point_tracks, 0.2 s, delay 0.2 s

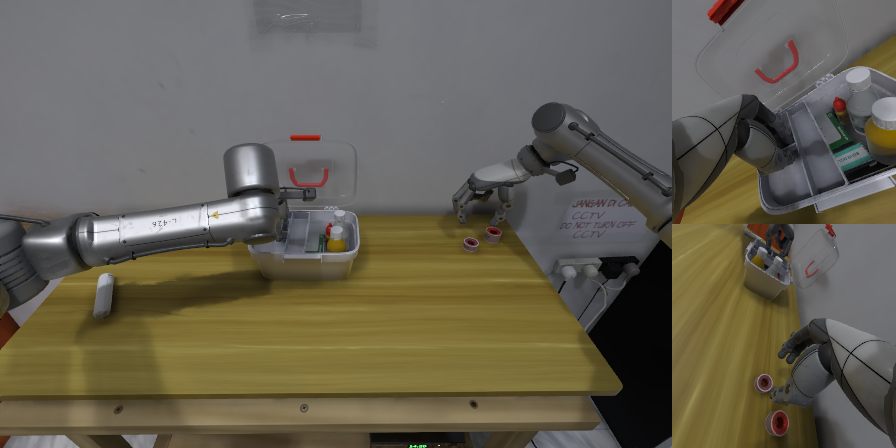R 321 -12 743, 0 80 60, -94 -21 27, 48, tips 13 19 134, 26 82 135, 7 83 135, -11 44 71. L -122 15 707, -2 78 63, 7 63 -78, 9, tips 16 -37 133, 26 -61 135, 7 -63 135, -12 -47 60. Base. Head 5 37. Camera 1275, 0 -80 -60
0: (493.2, 170.0, 0.671)
1: (493.8, 220.9, 0.734)
2: (462.0, 214.8, 0.753)
3: (0.013, 0.019, 0.134)
4: (0.026, 0.082, 0.135)
5: (0.007, 0.083, 0.135)
6: (-0.011, 0.044, 0.071)
10: (272.5, 182.2, 0.632)
11: (277.7, 234.7, 0.696)
12: (278.5, 225.9, 0.719)
13: (0.016, -0.037, 0.133)
14: (0.026, -0.061, 0.135)
15: (0.007, -0.063, 0.135)
16: (-0.012, -0.047, 0.060)
base: (0.000, 0.000, 0.000)
head: (0.087, 0.641)

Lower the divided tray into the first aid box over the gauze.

0: (493.2, 170.0, 0.671)
1: (493.9, 220.9, 0.734)
2: (462.1, 214.8, 0.753)
3: (0.014, 0.019, 0.134)
4: (0.026, 0.083, 0.135)
10: (271.9, 180.0, 0.629)
11: (277.0, 233.3, 0.692)
12: (278.0, 223.7, 0.717)
13: (0.016, -0.034, 0.134)
16: (-0.011, -0.046, 0.060)
head: (0.085, 0.641)
